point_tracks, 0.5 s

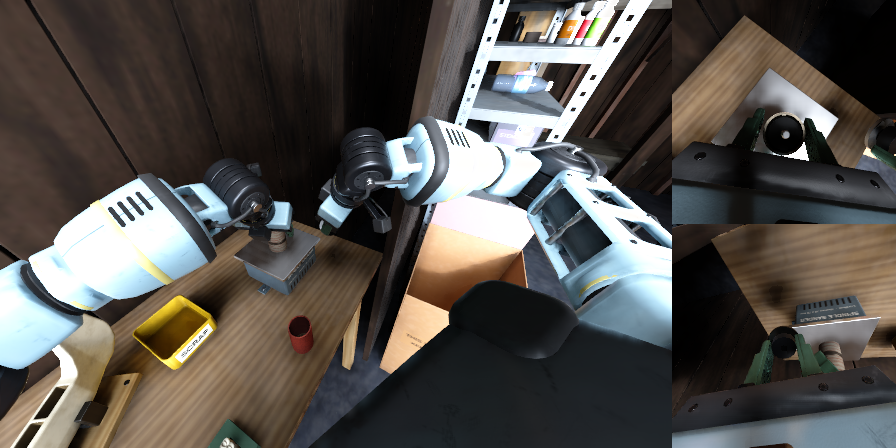R -11 -1 510, -26 44 86, -52 69 -51, 31. L -140 17 532, 3 33 94, 100 5 -5, 53. Base. Camera 481, 0 -77 -64
0: (346.0, 193.2, 0.407)
1: (335.8, 214.9, 0.523)
2: (323.8, 230.2, 0.497)
10: (257.9, 210.9, 0.418)
11: (291.3, 230.8, 0.530)
12: (261.0, 229.2, 0.534)
base: (0.000, 0.000, 0.000)

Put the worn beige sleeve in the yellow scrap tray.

0: (346.0, 193.2, 0.406)
1: (332.3, 219.4, 0.515)
2: (327.6, 225.4, 0.505)
10: (257.9, 210.9, 0.418)
11: (288.3, 230.6, 0.530)
12: (263.9, 229.4, 0.533)
